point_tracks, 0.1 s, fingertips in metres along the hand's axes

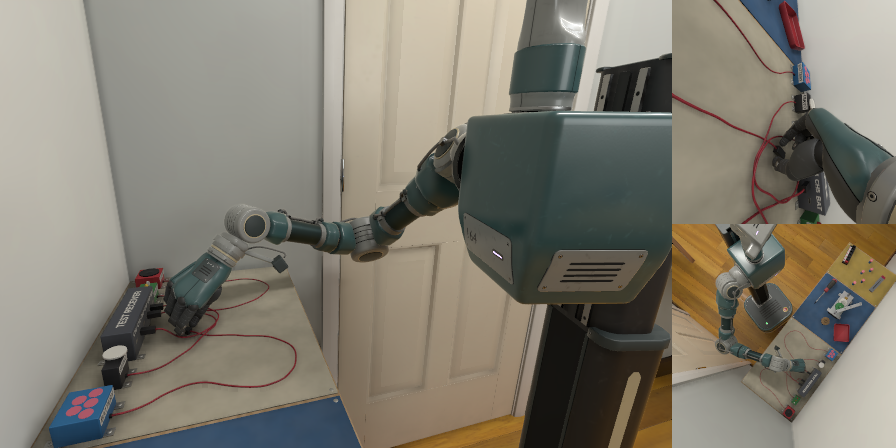R -279 192 648, -44 82 36, -30 24 -92, 9, tips 14 30 125, 15 64 125, 6 43 74, -10 40 66, -22 39 59. Base. Camera 383, 1 -96 -28
0: (206.3, 276.1, 0.605)
1: (192.1, 321.2, 0.662)
2: (181.4, 329.1, 0.635)
3 thumb: (0.014, 0.030, 0.125)
4 index: (0.015, 0.064, 0.125)
5 middle: (0.006, 0.043, 0.074)
6 ring: (-0.010, 0.040, 0.066)
7 little: (-0.022, 0.039, 0.059)
base: (0.000, 0.000, 0.000)

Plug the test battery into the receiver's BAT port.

0: (205.9, 277.4, 0.604)
1: (190.4, 323.1, 0.657)
2: (182.8, 328.6, 0.639)
3 thumb: (0.015, 0.036, 0.125)
4 index: (0.016, 0.060, 0.125)
7 little: (-0.021, 0.039, 0.060)
